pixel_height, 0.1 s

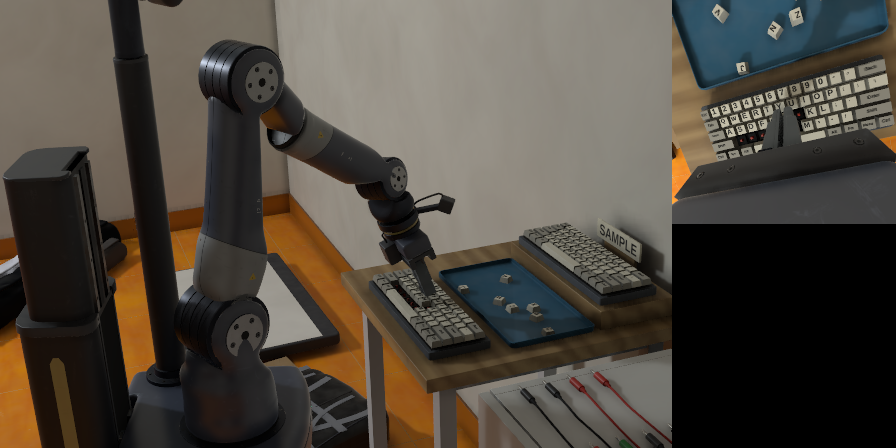R 113 761 1593, 32 94 10, 31 0 -95, 3. Camera 816, -2 37 93, 100 6 0

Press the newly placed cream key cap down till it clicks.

R426287053500500500503
